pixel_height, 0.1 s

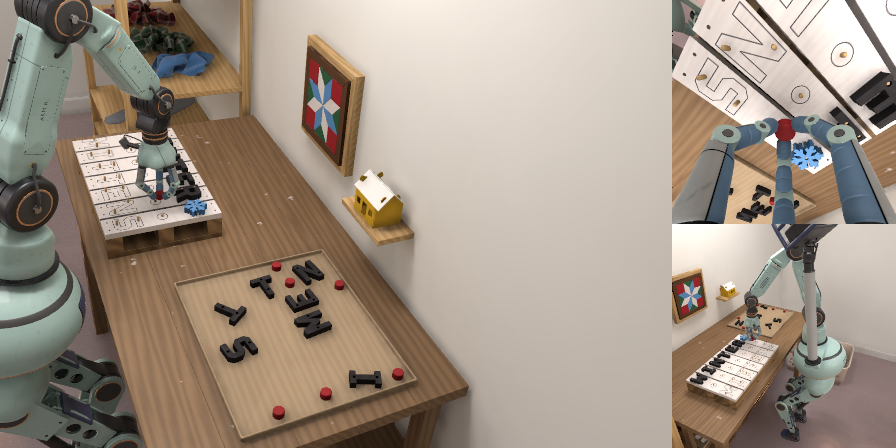R -353 949 1400, 1 100 -1, 77 0 63, 18, tips 0 -16 146, 16 9 147, -15 8 146. Base. Camera 1077, 6 58 81, 100 -9 0

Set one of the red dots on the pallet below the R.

R154190115501498501485t500507497i489493495m510494495 B500500500
